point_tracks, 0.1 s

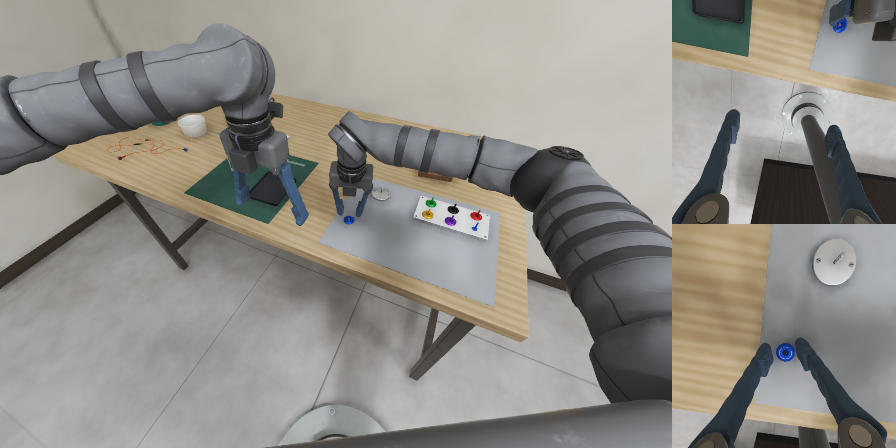R 39 -42 739, 2 52 85, 99 10 -8, 34. L -129 -34 528, 0 66 75, 92 30 -26, 124. Camera 562, 0 -66 -75
0: (350.2, 179.9, 0.636)
1: (339.3, 207.2, 0.741)
2: (358.7, 209.0, 0.737)
10: (257.1, 154.4, 0.438)
11: (302.3, 216.2, 0.509)
12: (240.7, 196.1, 0.547)

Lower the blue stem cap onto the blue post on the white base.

0: (350.2, 181.5, 0.640)
1: (340.1, 208.6, 0.745)
2: (357.9, 210.2, 0.741)
